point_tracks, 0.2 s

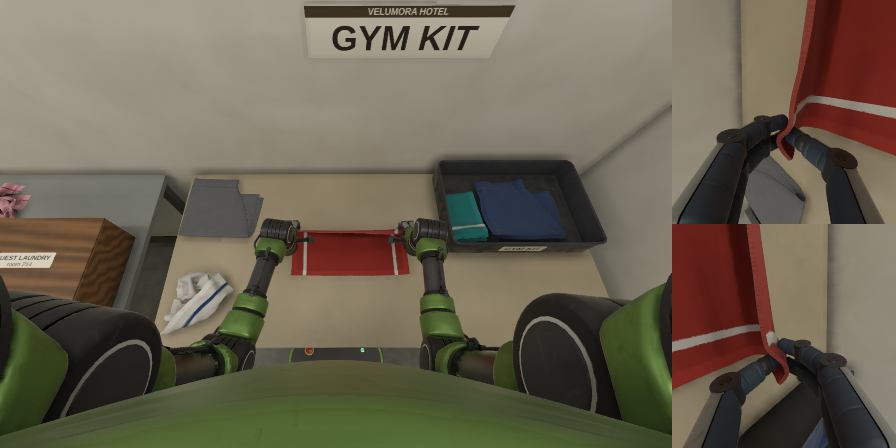R 240 18 1019, -7 -32 94, 0 -95 -32, 0, tips 0 -7 145, 12 2 147, -12 3 147. L -146 17 1018, 7 -33 94, 0 94 33, 0, tips 0 6 144, 12 -4 146, -12 -4 147. Base. Head 0 64. Camera 1028, 0 -44 -90
0: (413.5, 240.8, 0.905)
1: (402.0, 230.6, 1.022)
2: (402.5, 225.4, 1.015)
3: (0.000, -0.007, 0.145)
4: (0.012, 0.002, 0.147)
5: (-0.012, 0.003, 0.147)
10: (286.4, 240.8, 0.905)
11: (294.2, 230.4, 1.021)
12: (294.0, 225.2, 1.015)
13: (0.000, 0.006, 0.144)
14: (0.012, -0.004, 0.146)
15: (-0.012, -0.004, 0.147)
base: (0.000, 0.000, 0.000)
head: (-0.001, 1.117)

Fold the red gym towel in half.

0: (413.4, 248.8, 0.912)
1: (402.3, 237.8, 1.028)
2: (402.7, 232.5, 1.022)
3: (0.000, 0.023, 0.125)
4: (0.012, -0.024, 0.131)
5: (-0.012, -0.023, 0.132)
10: (287.3, 249.0, 0.911)
11: (295.0, 237.9, 1.028)
12: (294.7, 232.6, 1.021)
13: (0.000, -0.024, 0.125)
14: (0.012, 0.020, 0.132)
15: (-0.012, 0.022, 0.132)
